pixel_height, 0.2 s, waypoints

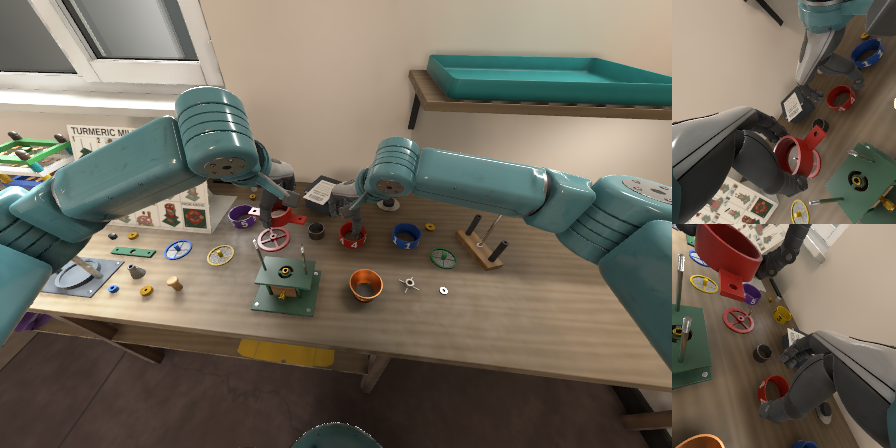R 23 375 382, 0 100 0, -50 0 87, 66, tips 15 6 124, 24 88 126, 6 87 125. L -119 293 335, -20 98 6, -26 0 -97, 54, tips 15 -10 125, 25 -78 125, 7 -78 125. Base. Head 0 45. Camera 524, 0 71 71, 100 0 0

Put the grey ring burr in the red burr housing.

R345221149500500500501t500500500i500500500m500500500 L275208231500500500485t500489499i499507499m500505499 B497501541
